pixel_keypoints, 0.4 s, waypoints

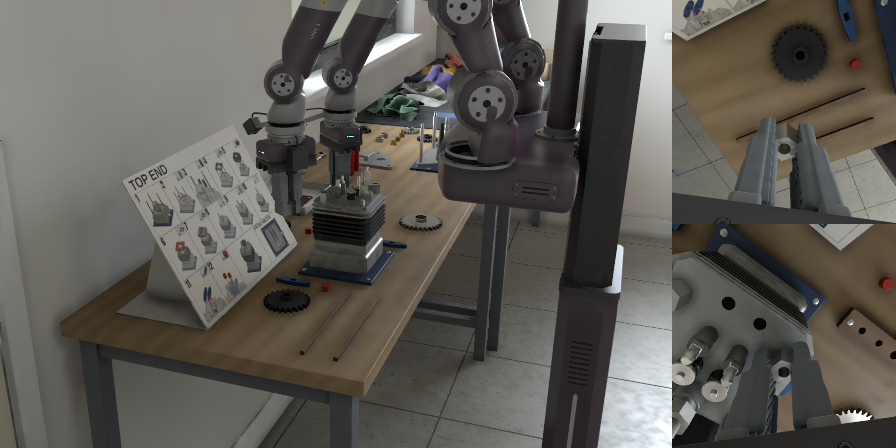R 7 -92 1678, 0 93 36, -44 -32 84, 16. L -86 -31 1405, 0 93 36, 81 -21 54, 16. Base. Camera 694, 0 -93 -36

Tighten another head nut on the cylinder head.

R503350500506436502500431498 L449374500456470497446473503 B501500500
